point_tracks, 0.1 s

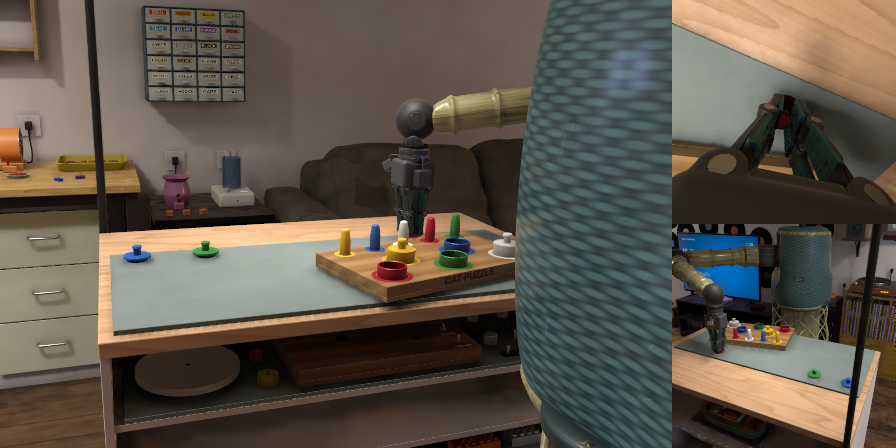R 163 4 1420, -2 97 24, 91 -8 41, 13. Camera 380, 2 -97 -24
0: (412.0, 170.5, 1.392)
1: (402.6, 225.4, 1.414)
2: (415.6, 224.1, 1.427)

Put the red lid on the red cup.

0: (412.4, 165.3, 1.387)
1: (405.4, 220.2, 1.412)
2: (413.5, 219.5, 1.420)
